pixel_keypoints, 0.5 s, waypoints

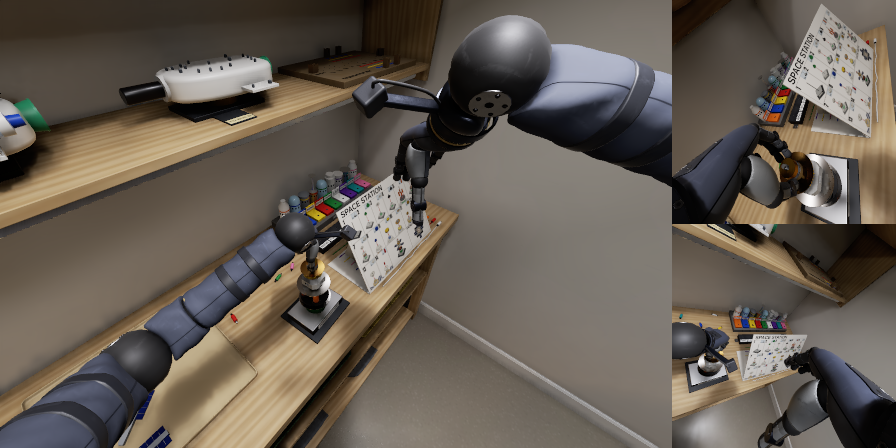R 114 -48 436, 0 76 65, -3 -65 76, 96, tips 15 -12 123, 21 106 124, 4 106 125, -13 107 122, -28 104 102. L -63 94 720, 1 76 65, 5 65 -76, 31, tips 16 -24 124, 23 -69 125, 6 -70 125, -10 -40 63, -21 -40 57. Base. Head -2 41. Camera 776, 0 -76 -65

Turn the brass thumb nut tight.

R587338501 L472500502479561510471545494t499495500i500502500m500504500r500500502l500501502 B500500500
